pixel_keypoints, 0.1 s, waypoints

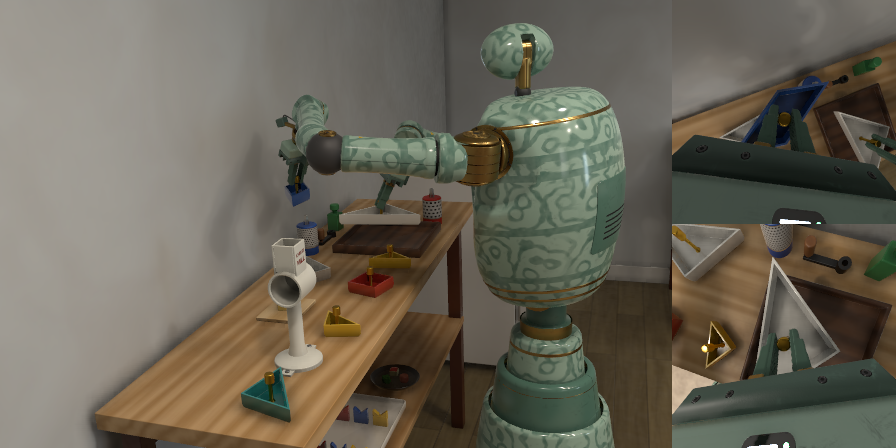R 127 -59 2139, -38 90 22, -15 -29 94, 17. L -108 -121 1977, -21 75 63, 80 -23 55, 17. Base. Camera 709, -7 -95 -29

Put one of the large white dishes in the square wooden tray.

R558419490542477496541474488 L467375500463429497456431502 B500499500
